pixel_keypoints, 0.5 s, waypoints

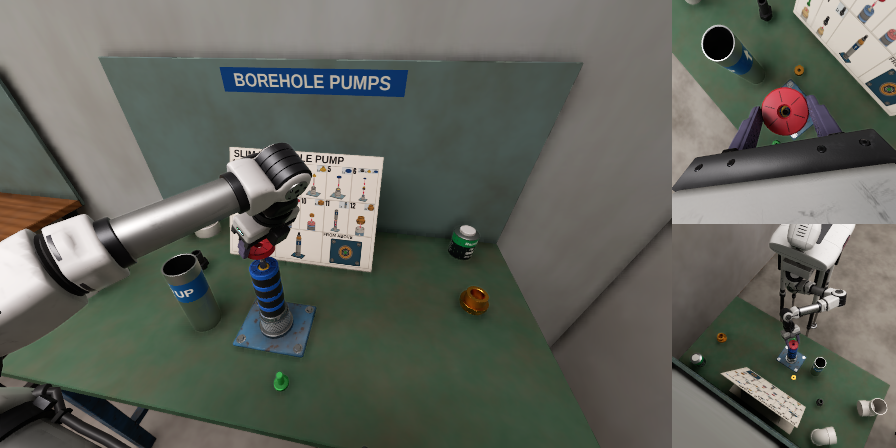R -162 41 536, -39 51 77, 64 -45 62, 62. Base. Head 5 36. Camera 647, 0 -81 -59

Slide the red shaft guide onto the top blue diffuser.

R434491515408548519437523507 B500500500
